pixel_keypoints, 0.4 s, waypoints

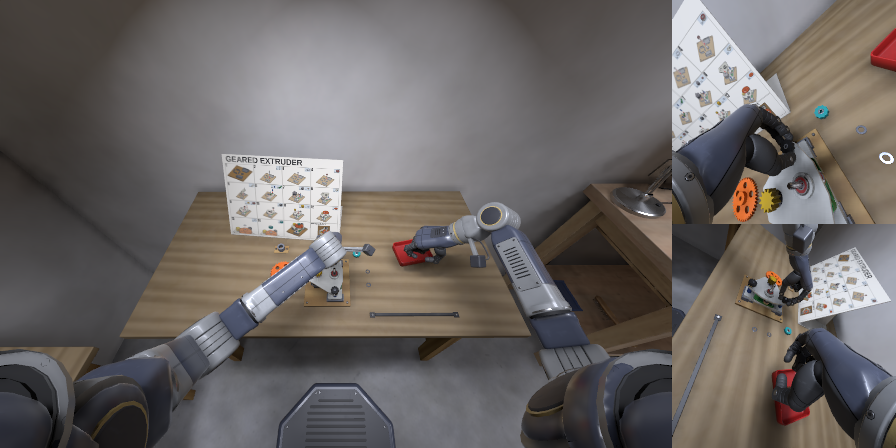R 251 105 703, 0 64 77, -94 -26 22, 10, tips 17 29 107, 18 65 108, 6 43 74, -10 40 66, -21 39 60. L -3 107 775, 0 65 76, -2 76 -65, 17, tips 15 -30 125, 24 -61 126, 6 -62 125, -10 -41 58, -21 -40 53. Base. Head 0 50. Camera 734, 0 -64 -77

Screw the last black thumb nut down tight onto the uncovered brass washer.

Rt500500500i500500500m500500500r500500500l501500500 L498514499496549509501543491t500488497i498509497m500505498r500499498l500500499
